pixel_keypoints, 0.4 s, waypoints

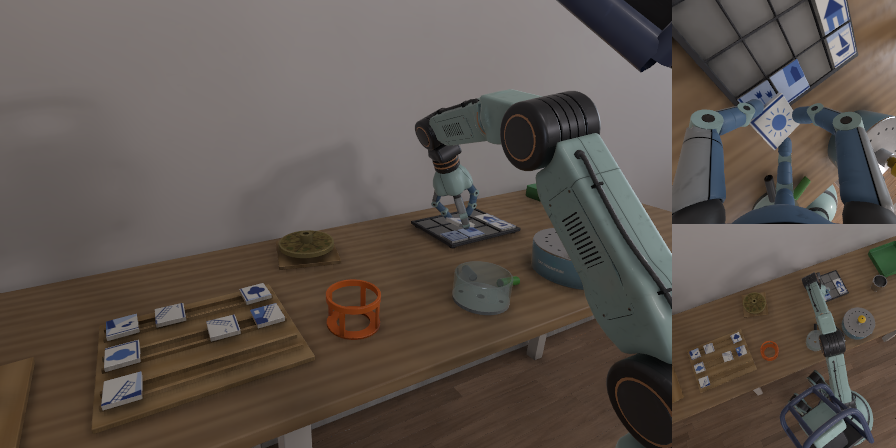R 322 -20 1068, 38 77 51, 78 2 -62, 44, tips 0 -35 147, 17 10 142, -31 19 147. Base. Camera 1260, -2 -92 -39

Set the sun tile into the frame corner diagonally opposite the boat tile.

R613428499615487494633486504t500512497i500500500m511485495 B533485500
